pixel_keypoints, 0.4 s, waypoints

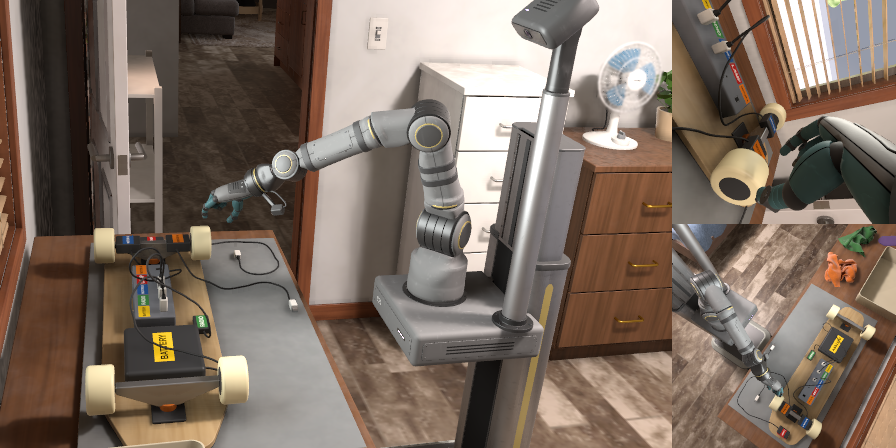R -268 -17 1784, -39 63 67, -91 -17 -37, 28, tips 13 11 105, 13 68 105, 6 36 62. Base. Camera 842, 8 -92 -38

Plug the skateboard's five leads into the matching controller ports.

R410503549412531559393533563t500500500i500500499m500500499 B500500500
